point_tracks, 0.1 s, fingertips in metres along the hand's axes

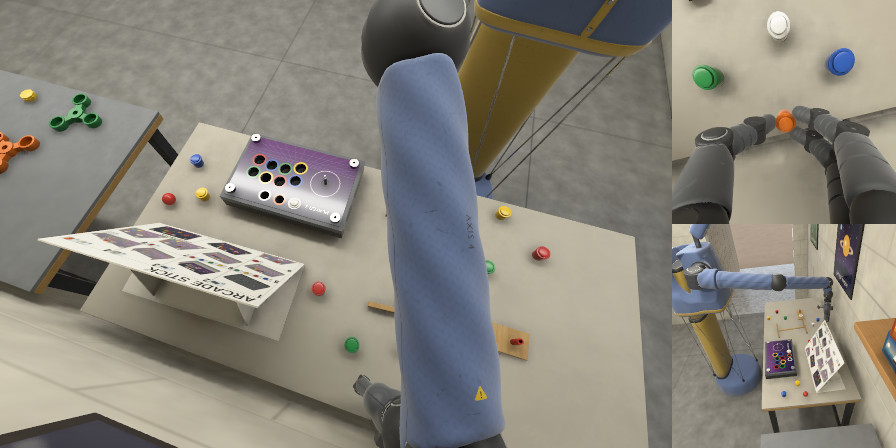R 96 358 611, 1 39 92, 80 55 -24, 18, tips 0 -22 176, 15 20 178, -15 18 178. Base. Camera 765, -1 -40 -92
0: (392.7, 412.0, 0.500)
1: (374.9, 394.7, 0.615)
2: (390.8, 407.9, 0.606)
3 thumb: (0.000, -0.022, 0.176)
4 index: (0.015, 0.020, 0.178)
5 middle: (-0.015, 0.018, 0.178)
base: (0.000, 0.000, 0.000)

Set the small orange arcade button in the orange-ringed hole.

0: (386.8, 399.5, 0.477)
1: (372.7, 386.8, 0.590)
2: (382.8, 394.6, 0.584)
3 thumb: (0.000, -0.016, 0.175)
4 index: (0.015, 0.014, 0.176)
5 middle: (-0.015, 0.015, 0.177)
